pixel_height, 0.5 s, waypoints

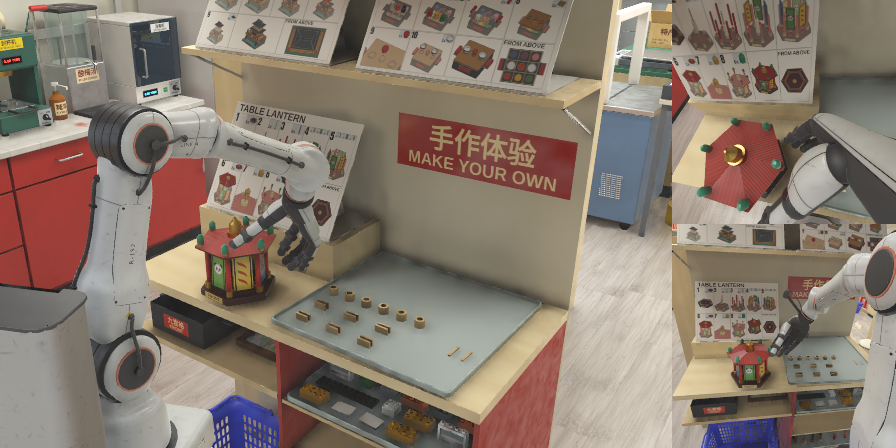R -168 687 1468, -69 72 10, 59 47 66, 136, tips 22 -16 175, 30 147 178, 5 150 178, -17 150 173, -40 147 146. Base. Camera 831, 0 39 92, 100 0 0

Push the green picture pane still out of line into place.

R261244127477478501500t500500500i500502500m500500500r500500500l500499501 B500500500
